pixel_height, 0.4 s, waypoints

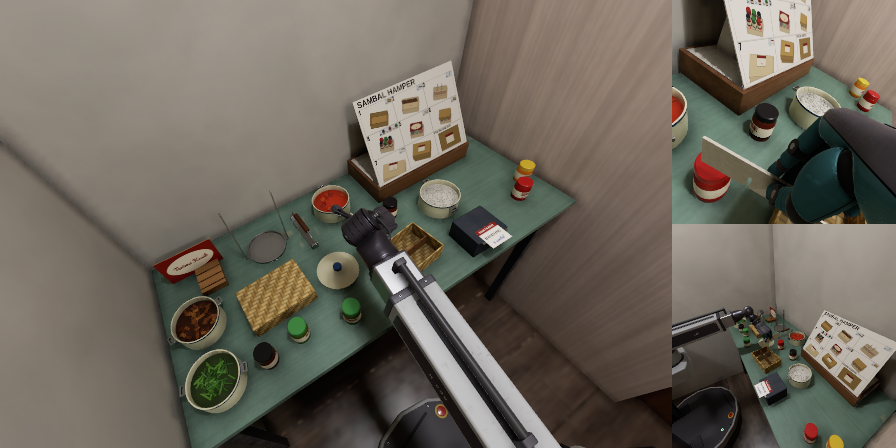R 30 708 547, -19 95 24, 71 -3 70, 0, tips 15 39 122, 24 54 121, 6 53 123, -8 29 69, -17 31 61. Base. Camera 847, -8 77 63, 99 11 0

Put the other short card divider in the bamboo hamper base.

R408223127495532498500t500507498i499498499m500496498r500500498l501500501 B500500500
